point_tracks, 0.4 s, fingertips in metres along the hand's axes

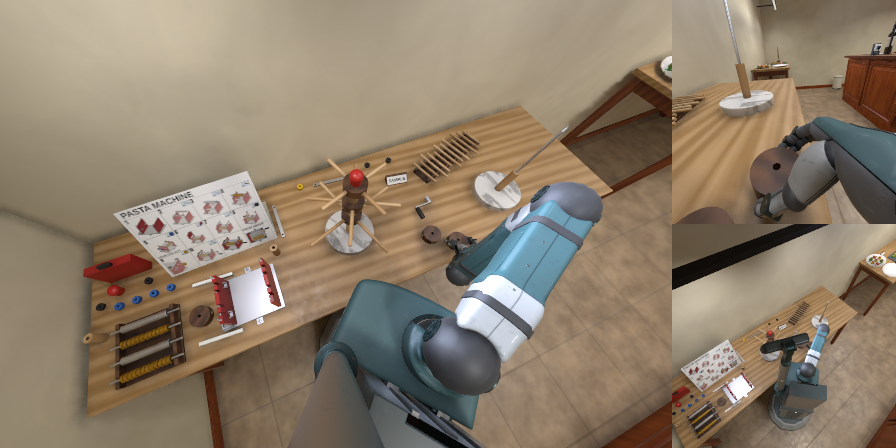R 495 69 933, -5 -33 94, 100 -7 3, 69, tips 15 1 125, 24 84 126, 6 87 125. Base. Camera 1737, 0 -43 -90
0: (476.2, 253.8, 0.821)
1: (446.6, 240.9, 0.932)
2: (468.3, 239.4, 0.935)
3 thumb: (0.015, 0.001, 0.125)
4 index: (0.024, 0.084, 0.126)
5 middle: (0.006, 0.087, 0.125)
base: (0.000, 0.000, 0.000)

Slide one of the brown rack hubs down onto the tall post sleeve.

0: (478.0, 252.5, 0.811)
1: (449.3, 239.5, 0.923)
2: (468.7, 238.2, 0.925)
3 thumb: (0.015, 0.010, 0.125)
4 index: (0.023, 0.079, 0.125)
5 middle: (0.006, 0.082, 0.125)
